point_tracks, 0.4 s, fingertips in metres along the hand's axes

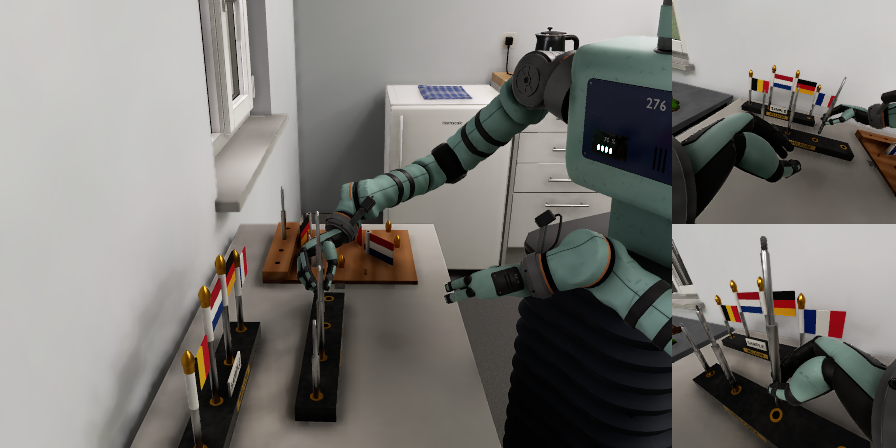R -29 109 1030, 11 88 -47, -99 6 -11, 5, tips 13 28 104, 20 45 105, 6 47 105. L 192 101 906, -38 25 89, 88 -19 43, 13, tips 13 -26 105, 18 -52 105, 4 -52 105. Base. Camera 589, -1 -92 -38
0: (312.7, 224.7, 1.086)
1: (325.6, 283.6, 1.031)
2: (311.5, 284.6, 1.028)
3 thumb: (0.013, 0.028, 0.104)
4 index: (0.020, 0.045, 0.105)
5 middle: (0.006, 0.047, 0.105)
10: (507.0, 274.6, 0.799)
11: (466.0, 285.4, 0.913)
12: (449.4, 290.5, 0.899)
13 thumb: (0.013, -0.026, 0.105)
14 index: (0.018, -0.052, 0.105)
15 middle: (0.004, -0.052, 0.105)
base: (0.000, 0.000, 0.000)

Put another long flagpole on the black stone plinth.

0: (315.6, 233.9, 1.083)
1: (329.1, 293.2, 1.029)
2: (317.9, 294.3, 1.026)
3 thumb: (0.013, 0.038, 0.101)
4 index: (0.019, 0.041, 0.103)
5 middle: (0.005, 0.041, 0.102)
10: (507.1, 274.7, 0.799)
11: (466.1, 285.4, 0.913)
12: (449.4, 290.5, 0.899)
13 thumb: (0.013, -0.027, 0.105)
